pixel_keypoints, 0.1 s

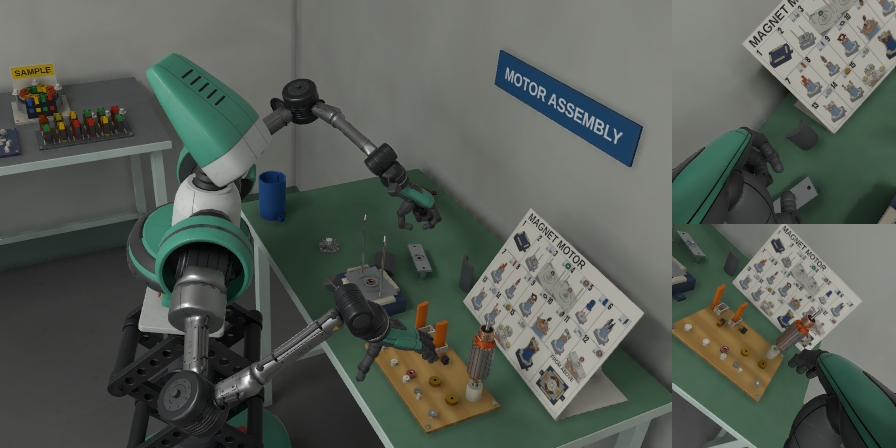R 107 266 1354, -3 83 55, 86 -26 43, 96, tips 16 -23 118, 21 116 118, 4 117 119, -12 117 116, -28 113 96. L 205 15 1814, -4 84 54, -100 2 -9, 12, tips 18 -28 107, 17 -66 107, 7 -44 74, -10 -40 66, -22 -39 59. Base. Camera 1161, 3 -84 -54

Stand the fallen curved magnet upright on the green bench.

R560635500529723500580692500t500500500i500500500m500500500r500500500l500501499 L584446500571508500587507500t500500500i500500500m500500500r500500500l500500500 B496491561
